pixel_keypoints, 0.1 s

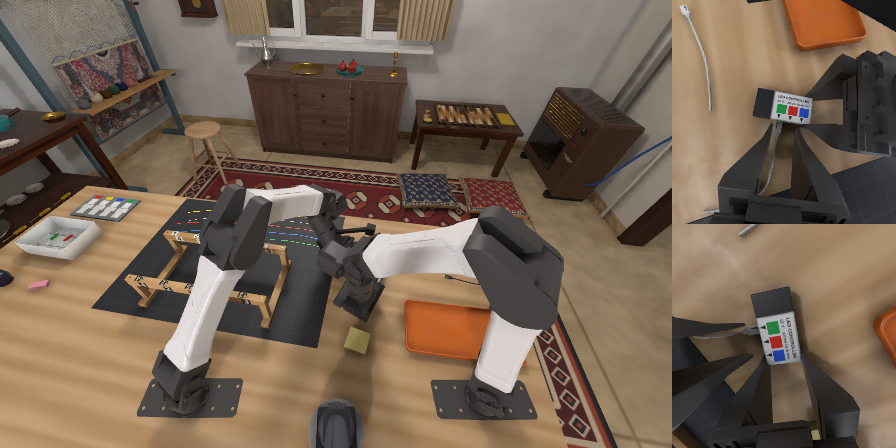R 82 174 721, 6 55 83, 85 41 -33, 40. L 67 124 738, 47 81 35, -54 58 -61, 29. Camera 1508, 0 -71 -71

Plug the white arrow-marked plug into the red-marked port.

R531568500522588498537602502 L504517504520577506529559505
